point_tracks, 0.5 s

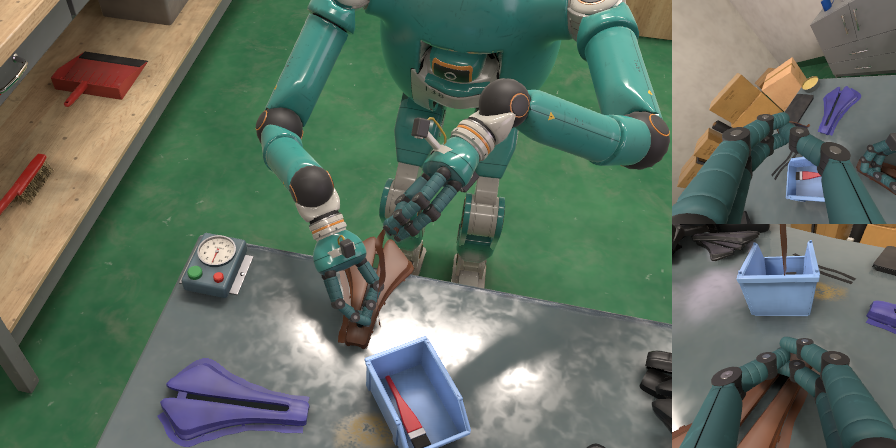R 48 154 1257, 38 92 -4, -89 35 -28, 0, tips 0 -2 141, 12 4 147, -12 -7 141. L 84 2 1029, -66 73 -18, -34 -9 93, 0, tips 0 3 145, 12 -2 147, -12 -1 146. Camera 1089, -2 -66 -75
0: (336.4, 249.0, 1.262)
1: (369.0, 313.4, 1.260)
2: (358.4, 318.1, 1.255)
3: (0.000, -0.002, 0.141)
4: (0.012, 0.004, 0.147)
5: (-0.012, -0.007, 0.141)
10: (452.5, 161.1, 1.050)
11: (393.8, 223.8, 1.038)
12: (400.0, 225.0, 1.019)
13: (0.000, 0.003, 0.145)
14: (0.012, -0.002, 0.147)
15: (-0.012, -0.001, 0.146)

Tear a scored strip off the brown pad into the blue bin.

0: (321.9, 222.6, 1.301)
1: (353.7, 285.1, 1.286)
2: (343.1, 289.3, 1.281)
3: (0.000, -0.008, 0.144)
4: (0.012, 0.001, 0.146)
5: (-0.012, 0.006, 0.147)
10: (464.9, 173.6, 0.993)
11: (413.0, 248.8, 0.987)
12: (421.9, 252.1, 0.970)
13: (0.000, -0.026, 0.125)
14: (0.012, 0.023, 0.132)
15: (-0.012, 0.022, 0.132)
